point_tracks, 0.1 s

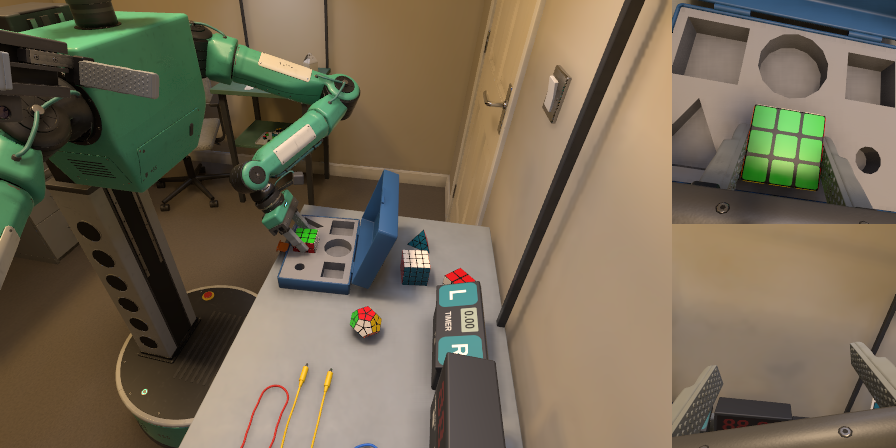R -181 -104 265, 95 23 -20, -26 27 -93, 110. L -78 38 940, 58 69 43, -15 61 -78, 56. Base. Camera 660, -1 -79 -61
0: (-46.5, 53.3, 0.288)
1: (146.7, 83.7, 0.325)
2: (-24.8, 65.8, 0.204)
10: (273.5, 203.9, 0.889)
11: (301.0, 247.8, 0.911)
12: (307.4, 228.5, 0.970)
base: (0.000, 0.000, 0.000)

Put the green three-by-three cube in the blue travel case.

0: (-46.4, 53.2, 0.288)
1: (146.7, 83.5, 0.325)
2: (-24.8, 65.1, 0.204)
10: (272.4, 203.7, 0.888)
11: (299.5, 248.9, 0.907)
12: (306.6, 227.1, 0.974)
